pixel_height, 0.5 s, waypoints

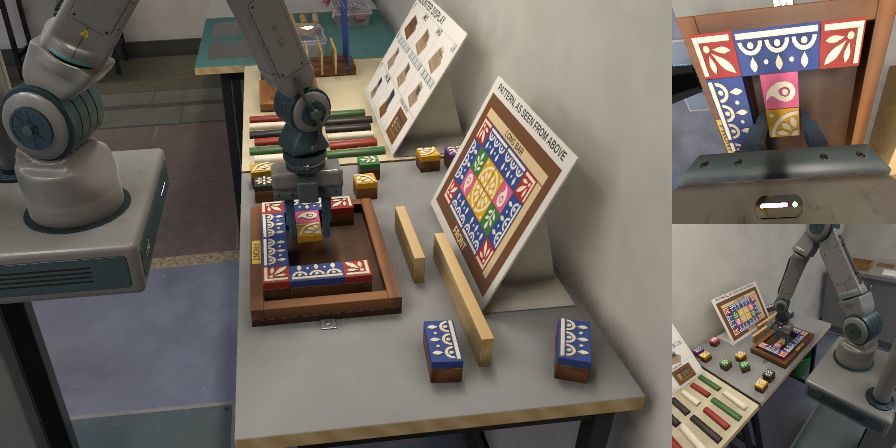R -62 592 966, 0 100 0, 99 0 11, 45. Base. Camera 640, -1 52 86, 100 3 0

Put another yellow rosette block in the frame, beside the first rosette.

R307220065500500500499 B500500500
